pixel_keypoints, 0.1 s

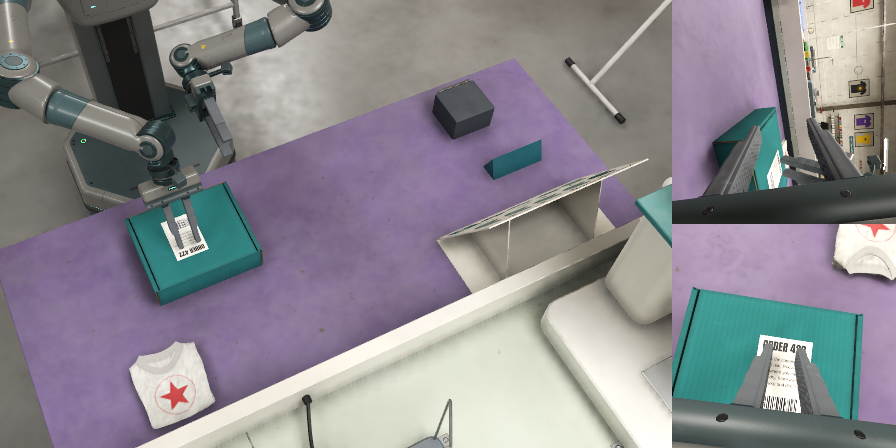R -339 35 1854, 17 82 55, -89 37 -27, 30. L -264 -192 1945, 43 84 -33, 10 -41 -91, 61. Base. Camera 1669, 2 -55 -84

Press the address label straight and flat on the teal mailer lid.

R337455505361514505341526505 L371321500 B500500500
